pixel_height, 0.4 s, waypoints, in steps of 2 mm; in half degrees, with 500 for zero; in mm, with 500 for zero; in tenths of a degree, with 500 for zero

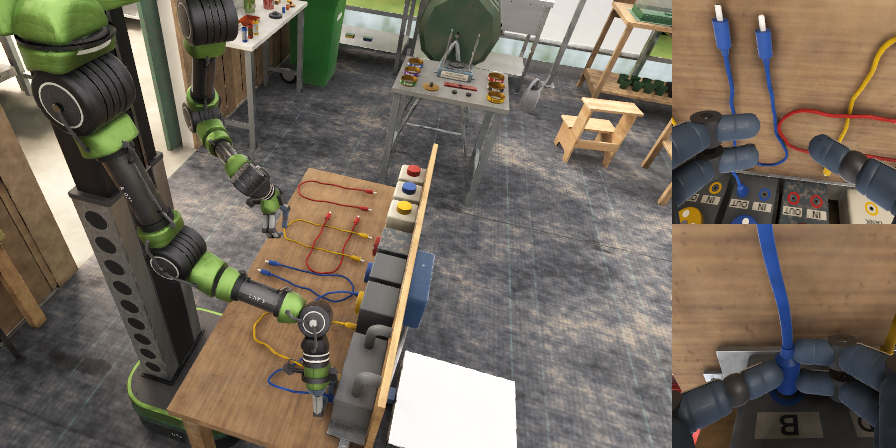R 55 1031 505, 22 97 -4, 17 0 98, 6, tips 0 -9 125, 12 13 131, -12 14 131. L -97 955 1006, 30 93 -21, 36 10 93, 31, tips 0 25 129, 12 -23 130, -12 -23 130. Base. Camera 1895, 5 67 74, 100 -8 0

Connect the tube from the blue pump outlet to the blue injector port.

R331399434500500499494t500517487i500483489m500482488 L281232470500500500499t500500500i500500500m500500500 B500500500
